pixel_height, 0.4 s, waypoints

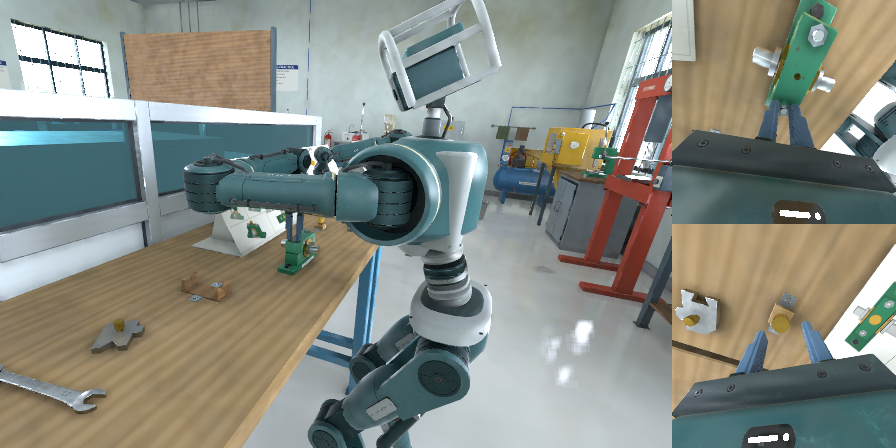R -41 333 1203, -1 100 0, -95 0 -30, 49. L -97 312 838, 0 100 -1, 98 0 -20, 16. Base. Camera 412, 2 31 95, 100 -6 0

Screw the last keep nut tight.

R319208079 L293234100499499500511
